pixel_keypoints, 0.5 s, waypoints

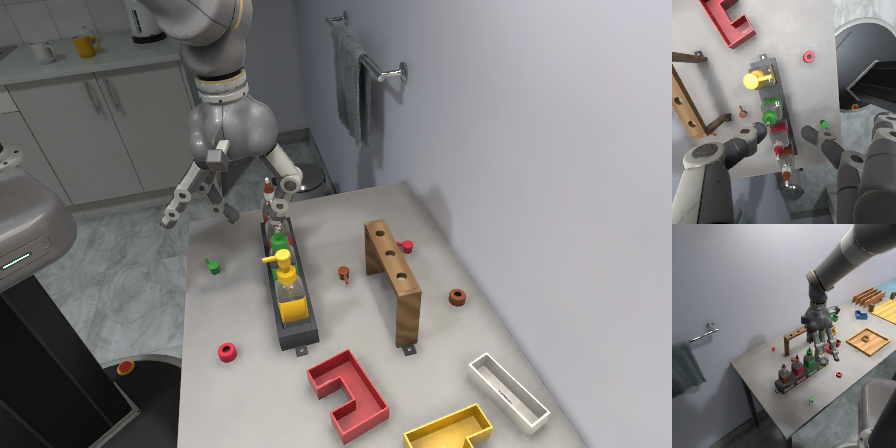R -123 -22 633, 7 77 63, -100 3 8, 46, tips 0 -35 175, 30 118 163, 0 34 178, -30 120 161. Base. Camera 578, -7 -77 -63

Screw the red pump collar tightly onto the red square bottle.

R353471484395555509356582462t500499500i500505495m500500500r500505495 B500500500
